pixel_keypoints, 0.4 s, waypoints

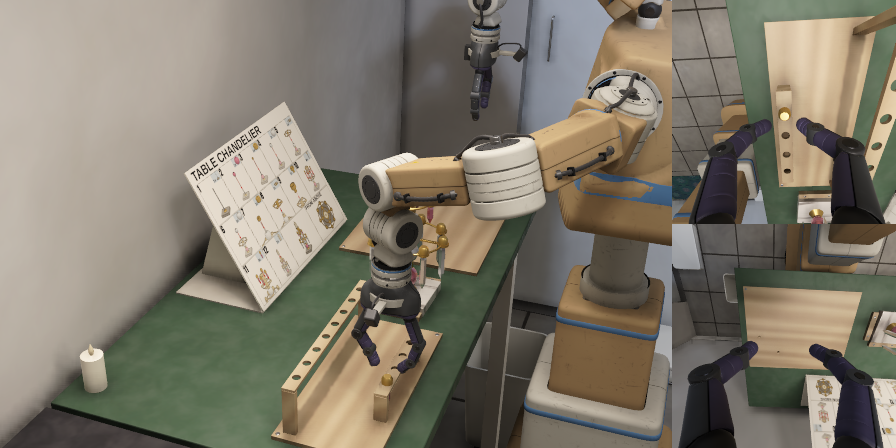R 308 -248 1962, 0 89 46, -36 43 -83, 60, tips 0 -39 146, 0 38 147. L 82 213 1430, 0 89 46, -93 -17 33, 28, tips 0 23 146, 0 -22 147. Base. Camera 934, 0 -89 -45

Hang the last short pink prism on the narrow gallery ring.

R646244500646316501638336499t500499500i500500500 L552630509t500500500i500500500
